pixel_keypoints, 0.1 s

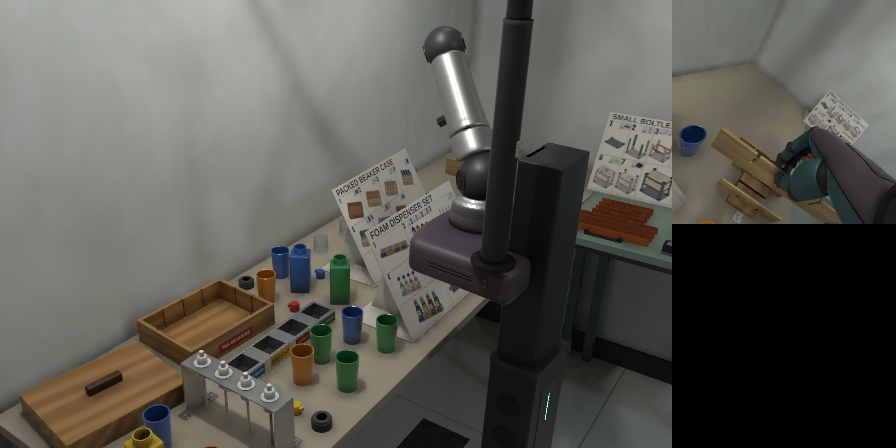R 441 -179 2187, 7 85 52, 55 -47 69, 0, tips 15 40 124, 24 54 125, 6 54 125, -10 41 57, -22 41 52. Base. Camera 1026, 0 -90 -43

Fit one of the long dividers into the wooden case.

R630342478628399478630395479t502517494i498491496m499491496r499501499l500500500 B500500500
